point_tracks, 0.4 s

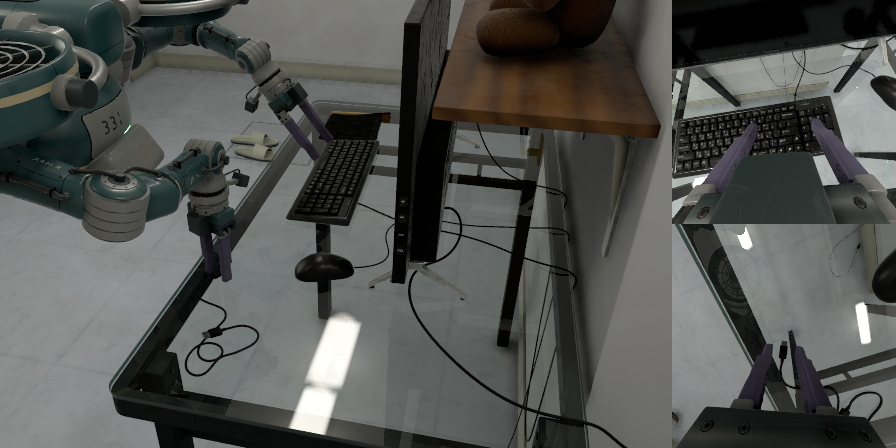R -215 84 1181, 0 85 53, 77 33 -54, 32. L -33 -169 1376, 60 76 27, -29 51 -81, 80. Camera 713, -1 -85 -53
0: (210.3, 213.0, 1.117)
1: (207.8, 263.9, 1.195)
2: (227.2, 274.5, 1.167)
10: (284.8, 98.3, 1.344)
11: (312.1, 153.8, 1.335)
12: (326.6, 134.5, 1.416)

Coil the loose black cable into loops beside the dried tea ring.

0: (210.4, 212.9, 1.117)
1: (213.7, 267.1, 1.186)
2: (221.2, 271.2, 1.175)
